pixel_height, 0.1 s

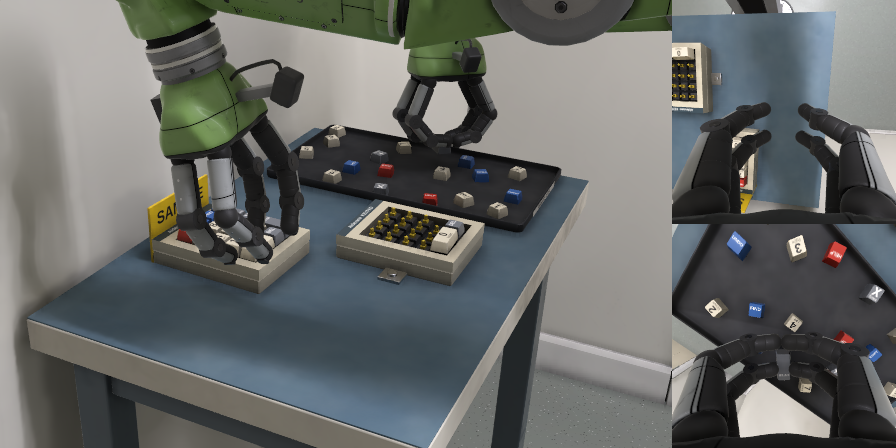R 148 421 1075, 4 99 -14, -96 0 -27, 0, tips 18 -10 128, 18 5 126, -18 13 131, -18 -14 131. L -59 350 686, 32 95 -4, -42 10 -90, 30, tips 18 23 146, 18 -23 147, -18 -23 147, -18 23 147. Base. Camera 452, 1 44 90, 100 -2 0

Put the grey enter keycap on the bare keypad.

R449144051500484500501t500500500i500500500m500492495r500509495 L256234101500500500499t500500500i500500500m500500500r500500500 B500500500
